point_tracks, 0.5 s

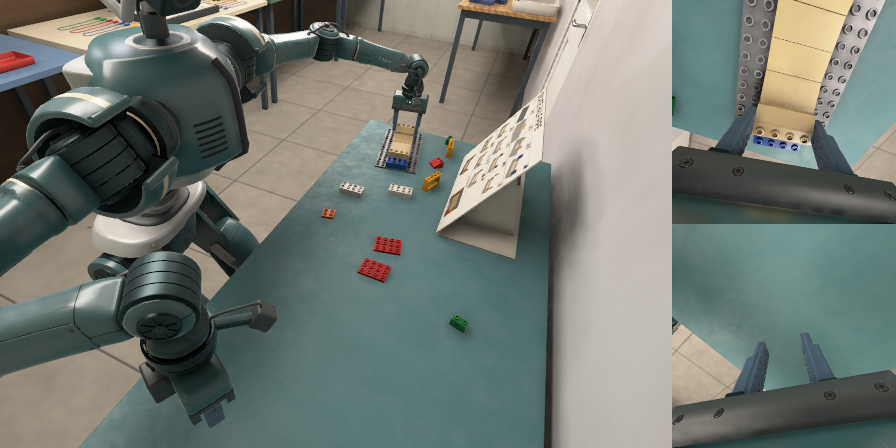R -162 219 467, -5 75 66, 61 54 -57, 39. L 238 -327 1286, -4 73 68, -97 -20 16, 63. Base. Camera 632, 5 -75 -66
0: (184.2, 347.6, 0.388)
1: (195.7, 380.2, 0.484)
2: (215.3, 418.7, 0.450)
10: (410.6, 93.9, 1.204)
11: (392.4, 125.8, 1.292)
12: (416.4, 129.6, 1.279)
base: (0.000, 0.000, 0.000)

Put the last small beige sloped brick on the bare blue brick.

0: (185.8, 346.5, 0.389)
1: (196.7, 379.4, 0.485)
2: (216.3, 417.7, 0.451)
10: (410.3, 97.1, 1.211)
11: (393.1, 128.7, 1.299)
12: (414.7, 132.3, 1.287)
